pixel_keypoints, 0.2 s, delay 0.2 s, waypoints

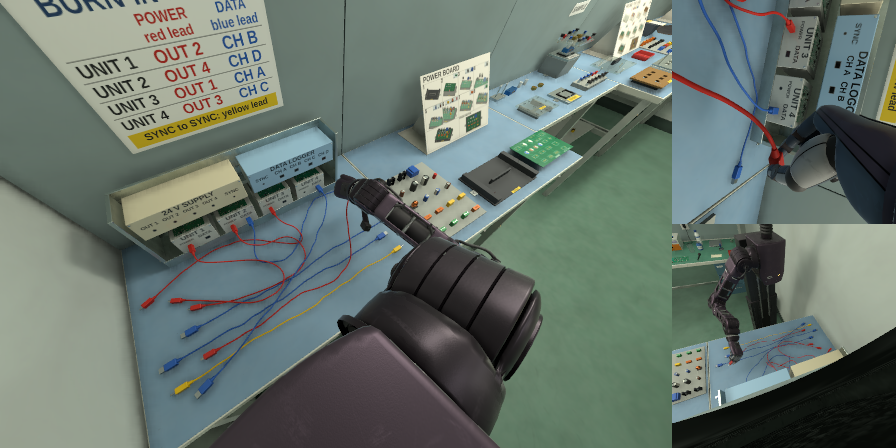R 48 -98 703, 35 -16 92, -92 -25 30, 2, tips 13 29 104, 14 49 105, 6 38 54, -8 36 48, -18 35 43. Base. Head -45 55. Camera 1524, 0 -57 -82

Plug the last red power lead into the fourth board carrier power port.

R492457520501452527497452521t501513495i502487495m500500499r500501499l500500500 B500500500 E500500
